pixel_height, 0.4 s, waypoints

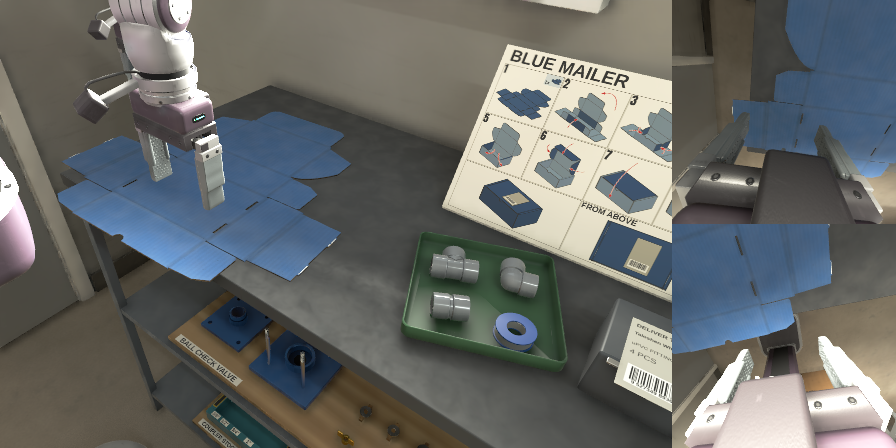R -185 345 518, 0 100 0, 81 0 -59, 94. L -345 370 881, 0 100 0, 81 0 -59, 94. Base. Camera 505, 2 62 79, 100 -4 0

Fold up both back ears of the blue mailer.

R192221094500500500500 L158119069500500500500 B500500500
